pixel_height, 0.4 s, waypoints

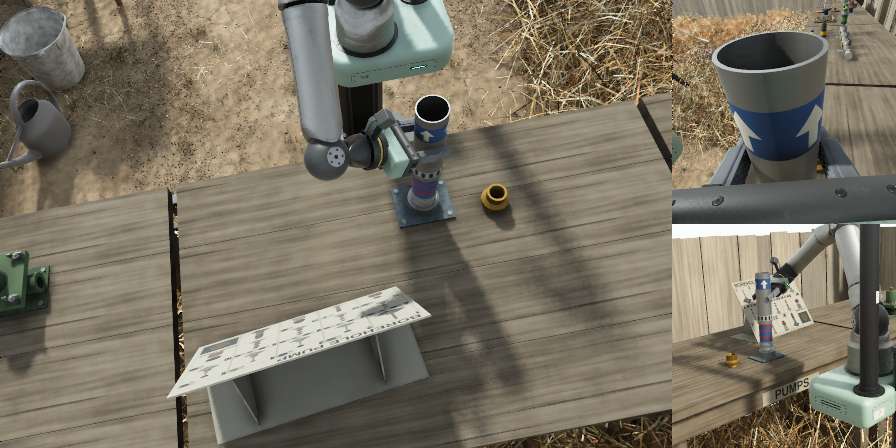R 115 876 611, 86 34 38, 40 0 -91, 59. Base. Camera 1124, -7 89 45, 100 8 0

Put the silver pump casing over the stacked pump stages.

R432151200500500500484 B500500500
